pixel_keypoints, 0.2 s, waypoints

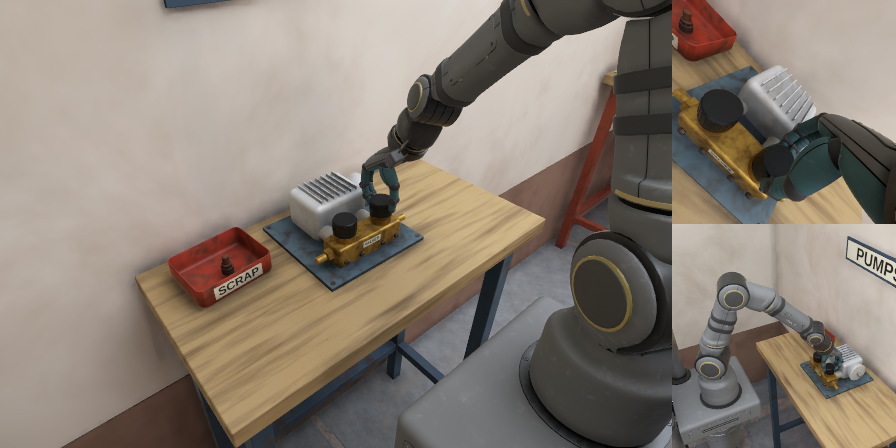R 80 -39 762, 10 87 49, -64 -32 70, 35, tips 12 15 105, 18 63 105, 3 62 105. Base. Camera 1325, -1 -81 -59

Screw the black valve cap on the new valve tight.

R545367502548474501540459496t502513498i500491499m500495499 B500500500
